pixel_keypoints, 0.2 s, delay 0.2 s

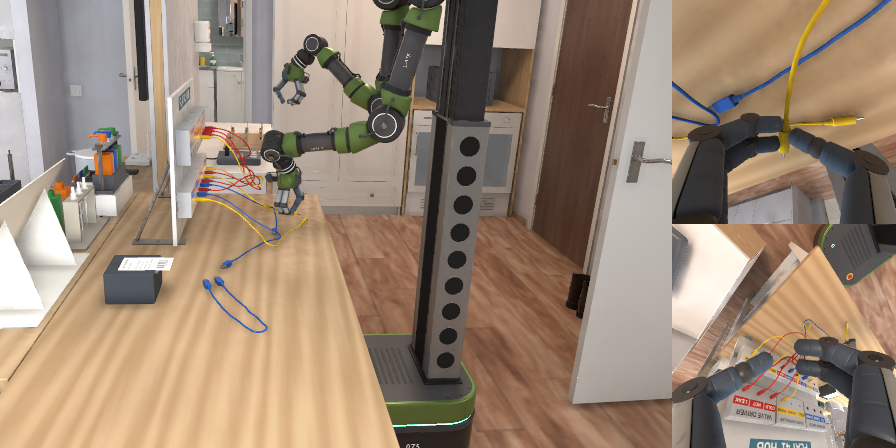R -182 -440 2250, -23 97 2, 83 21 -52, 20, tips 0 -19 130, 12 18 131, -12 18 131. L -143 -30 1941, 3 97 25, 52 -22 83, 5, tips 0 13 128, 12 -9 130, -12 -10 130. Base. Camera 1429, 5 -95 -31

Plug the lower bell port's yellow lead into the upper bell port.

R457272500t500500500i500500500m500500500 L461392491456447490452448495t500492496i500506497m500508496 B500500500
